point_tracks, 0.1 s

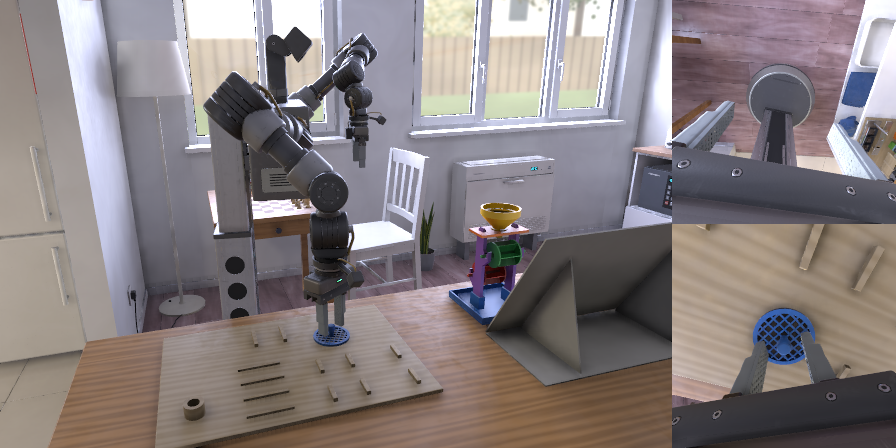R -9 210 1012, 2 95 30, -65 24 -72, 40. L 79 -215 1651, 2 95 30, 13 30 -95, 110. Base. Camera 1384, -2 -95 -30
0: (329.2, 270.3, 0.975)
1: (339.7, 317.8, 1.033)
2: (320.9, 329.0, 0.991)
10: (357.7, 124.2, 1.615)
11: (361.5, 163.4, 1.590)
12: (354.8, 156.7, 1.712)
base: (0.000, 0.000, 0.000)

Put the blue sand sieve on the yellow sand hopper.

0: (328.8, 272.0, 0.977)
1: (339.5, 319.3, 1.035)
2: (320.6, 330.6, 0.992)
10: (357.6, 124.2, 1.615)
11: (361.5, 163.3, 1.590)
12: (354.7, 156.7, 1.713)
